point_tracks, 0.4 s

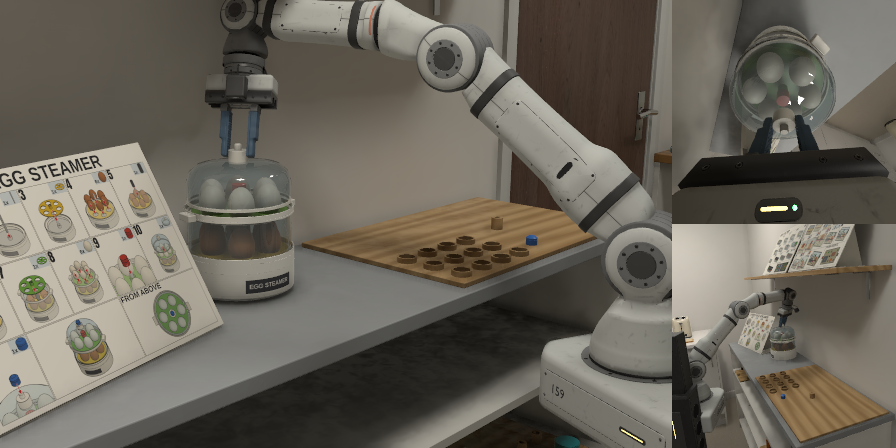R -160 -121 1522, -5 99 -11, 99 4 -15, 31. Base. Camera 477, 0 -97 -24
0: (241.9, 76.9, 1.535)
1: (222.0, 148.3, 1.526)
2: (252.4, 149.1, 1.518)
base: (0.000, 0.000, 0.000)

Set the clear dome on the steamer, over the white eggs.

0: (242.3, 85.5, 1.538)
1: (231.6, 157.0, 1.527)
2: (243.5, 157.3, 1.524)
